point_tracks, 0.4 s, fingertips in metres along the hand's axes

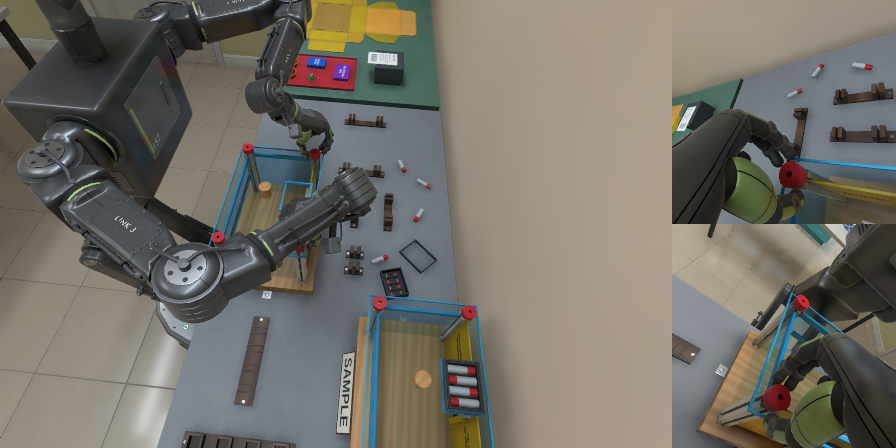R -80 42 782, -3 54 84, -98 -17 7, 31, tips 15 24 124, 24 70 125, 6 70 125, -10 40 66, -21 40 59. L -54 -190 935, -2 56 83, -87 40 -29, 31, tips 15 -24 124, 24 -70 125, 6 -70 125, -10 -40 66, -21 -39 59. Base. Camera 892, 3 -55 -83
0: (294.6, 210.8, 0.682)
1: (309.5, 244.3, 0.781)
2: (286.6, 240.3, 0.784)
3 thumb: (0.015, 0.024, 0.124)
4 index: (0.024, 0.070, 0.125)
5 middle: (0.006, 0.070, 0.125)
6 ring: (-0.010, 0.040, 0.066)
7 little: (-0.021, 0.040, 0.059)
10: (312.9, 112.6, 0.836)
11: (305.3, 153.4, 0.928)
12: (322.7, 146.7, 0.943)
13 thumb: (0.015, -0.024, 0.124)
14 index: (0.024, -0.070, 0.125)
15 middle: (0.006, -0.070, 0.125)
16 ring: (-0.010, -0.040, 0.066)
17 little: (-0.021, -0.039, 0.059)
base: (0.000, 0.000, 0.000)

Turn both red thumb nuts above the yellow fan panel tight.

0: (293.4, 210.2, 0.683)
1: (305.2, 245.2, 0.779)
2: (289.8, 238.7, 0.787)
3 thumb: (0.015, 0.028, 0.124)
4 index: (0.024, 0.065, 0.125)
5 middle: (0.006, 0.060, 0.126)
7 little: (-0.022, 0.040, 0.058)
10: (313.9, 112.9, 0.836)
11: (306.7, 151.6, 0.933)
12: (322.8, 148.8, 0.940)
13 thumb: (0.015, -0.025, 0.124)
14 index: (0.024, -0.062, 0.125)
15 middle: (0.006, -0.063, 0.125)
16 ring: (-0.010, -0.040, 0.065)
17 little: (-0.021, -0.040, 0.059)
